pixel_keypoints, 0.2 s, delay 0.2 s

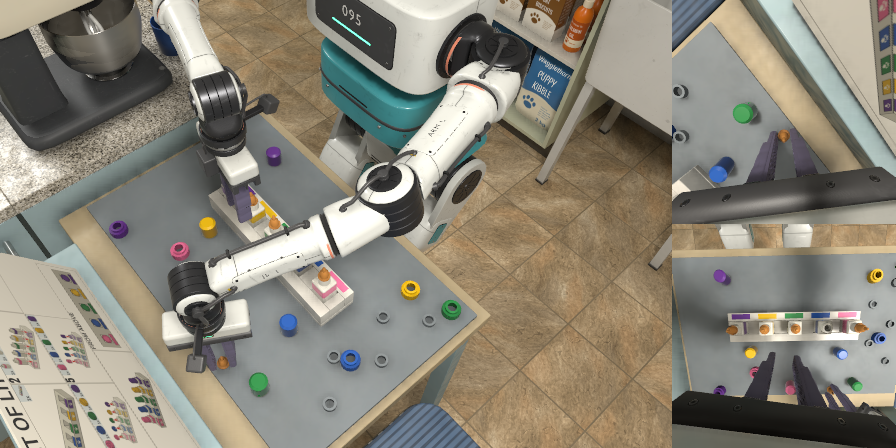R -169 -31 1046, -1 57 82, 52 71 -48, 32. L -198 236 1037, 0 57 82, -98 16 -11, 23. Base. Camera 1019, 1 -57 -82

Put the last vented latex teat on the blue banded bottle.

R394406500395451505413494495 L374657500381702501391699499 B500500500
